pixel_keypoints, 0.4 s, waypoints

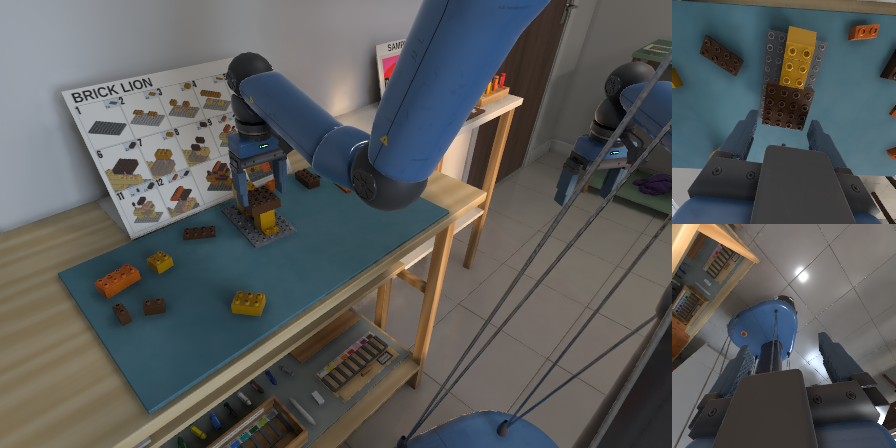R 502 -57 865, -1 81 58, 98 -11 18, 94. L -145 -63 840, -2 81 59, 80 -34 49, 72. Camera 539, 2 -81 -58

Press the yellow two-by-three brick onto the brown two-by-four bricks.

R768374500 L415372442435452443407471449
